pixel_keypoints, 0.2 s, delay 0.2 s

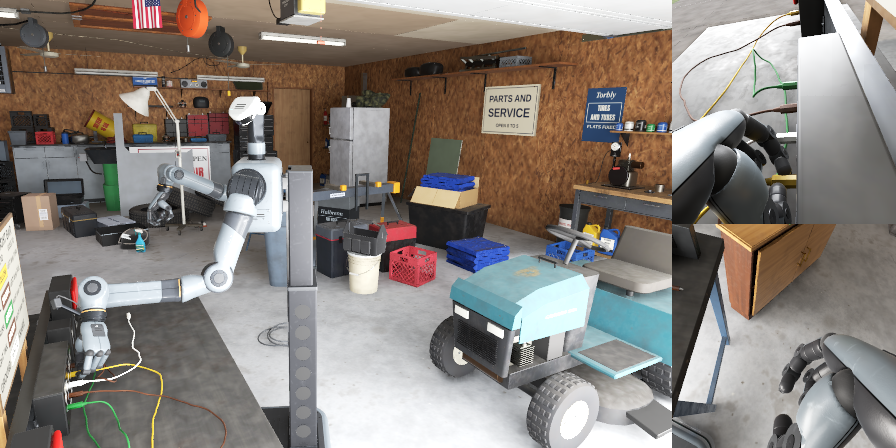R -738 -4 1980, 42 91 4, -91 42 3, 11, tips 17 27 107, 26 65 109, 6 44 75, -13 40 67. L -670 393 1202, -36 93 1, -75 -30 59, 0, tips 12 -37 107, 25 -56 110, 6 -45 63, -14 -42 56. Base. Camera 1597, 1 -97 -24

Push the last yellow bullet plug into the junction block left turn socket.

R316460500t499500500m500500500r500500500 L261656499243715501247724497t499504499i500496499m500500500r500500500
